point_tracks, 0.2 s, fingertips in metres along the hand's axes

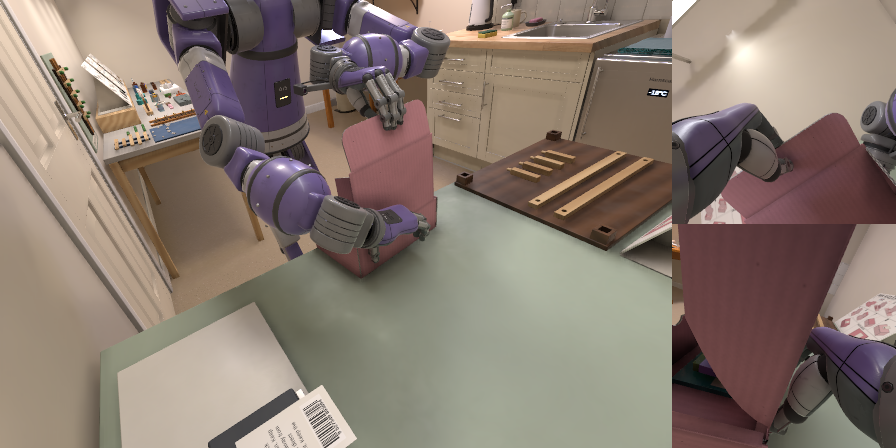R 117 38 683, 20 55 81, 80 -57 18, 83, tips 15 -2 125, 21 96 126, 4 96 125, -13 97 122. L 87 -176 602, 45 89 -5, -33 22 92, 0, tips 14 -41 123, 18 -54 125, 5 -52 126, -13 -52 122. Base. Camera 1261, -14 -82 -56
0: (388.9, 207.0, 0.585)
1: (373.3, 256.8, 0.673)
2: (412.6, 227.2, 0.692)
3 thumb: (0.015, -0.002, 0.125)
4 index: (0.021, 0.096, 0.126)
5 middle: (0.004, 0.096, 0.125)
6 ring: (-0.013, 0.097, 0.122)
10: (353.6, 65.5, 0.609)
11: (381.4, 126.8, 0.612)
12: (386.6, 121.3, 0.593)
13 thumb: (0.014, -0.041, 0.123)
14 index: (0.018, -0.054, 0.125)
15 middle: (0.005, -0.052, 0.126)
16 ring: (-0.013, -0.052, 0.122)
base: (0.000, 0.000, 0.000)

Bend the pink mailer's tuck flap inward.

0: (389.2, 207.2, 0.585)
1: (373.4, 257.1, 0.673)
2: (412.9, 227.3, 0.692)
3 thumb: (0.016, -0.002, 0.124)
10: (349.1, 82.5, 0.643)
11: (381.3, 134.6, 0.624)
12: (385.3, 127.7, 0.606)
13 thumb: (0.018, -0.068, 0.110)
14 index: (0.020, -0.037, 0.117)
15 middle: (0.005, -0.040, 0.119)
16 ring: (-0.012, -0.046, 0.119)
